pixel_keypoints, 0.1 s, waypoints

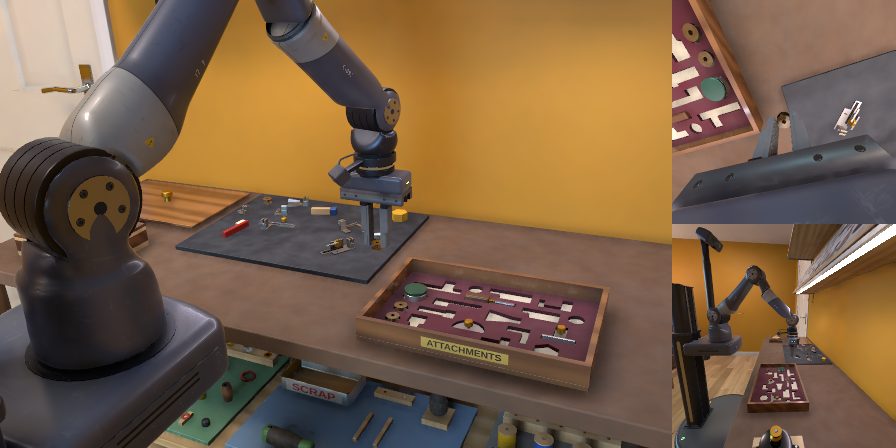R 70 25 1095, 5 92 38, -88 -13 45, 19. Base. Camera 515, -6 -92 -38

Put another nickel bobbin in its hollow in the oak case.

R589431458598537461580532459 B500500500
